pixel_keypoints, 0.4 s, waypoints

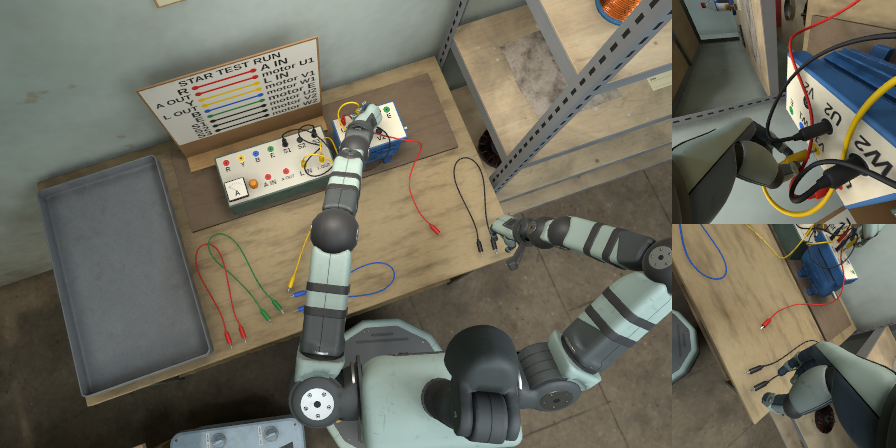R 415 48 1322, 19 50 85, -54 -67 51, 17, tips 12 19 104, 13 60 105, 6 36 62, -8 34 55. L 59 -286 1363, -40 -44 81, -84 53 -12, 2, tips 13 -29 104, 13 -50 105, 6 -38 52, -8 -36 47. Base. Camera 2268, 0 -24 -97

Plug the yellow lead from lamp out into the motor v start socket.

R668491500668533501659521499t500500500m500500500r500500500 L543354502519337503524332502t501491498i502509497m500500501r500500500 B500500500
